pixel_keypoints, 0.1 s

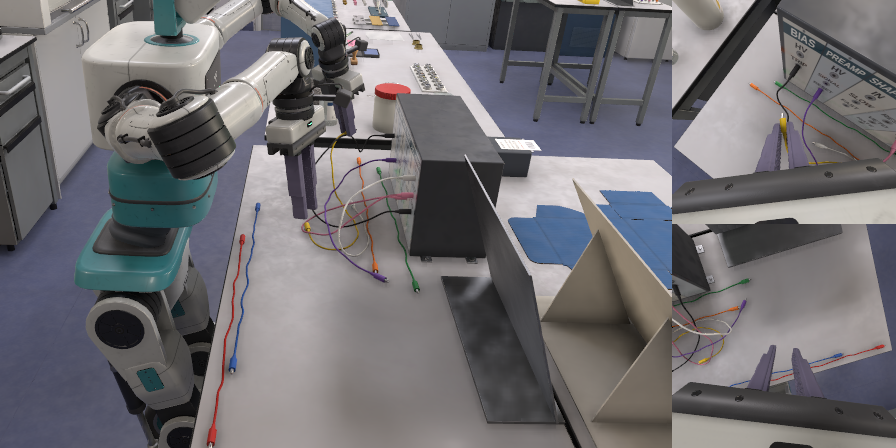R -54 -30 1123, 8 90 43, -39 43 -82, 30. L 30 -239 1615, 18 73 66, 70 38 -61, 11. Base. Camera 1593, 5 -87 -48

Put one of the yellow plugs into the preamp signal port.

R462376500 L511292500524357497520354494 B500500500
